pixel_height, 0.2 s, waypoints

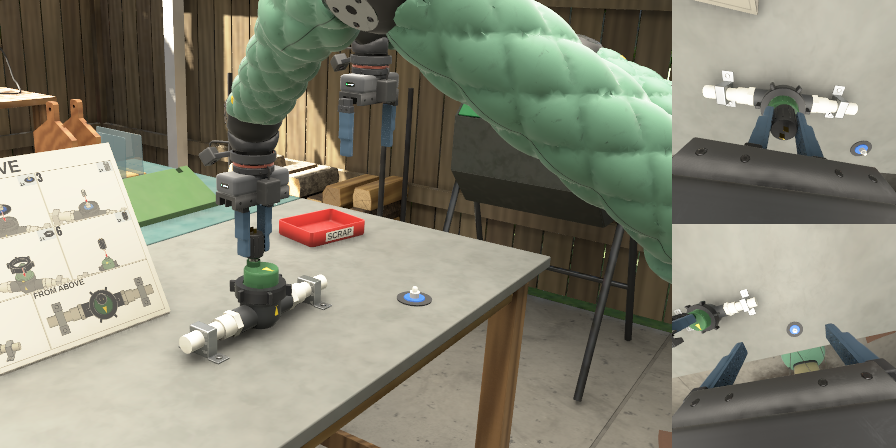R 63 243 1249, 0 100 0, 61 0 79, 110. L -117 378 1082, 0 100 0, 67 0 74, 30. Camera 511, 1 30 95, 100 -3 0

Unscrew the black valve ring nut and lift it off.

R366143268500500500500 L252244134500453500486
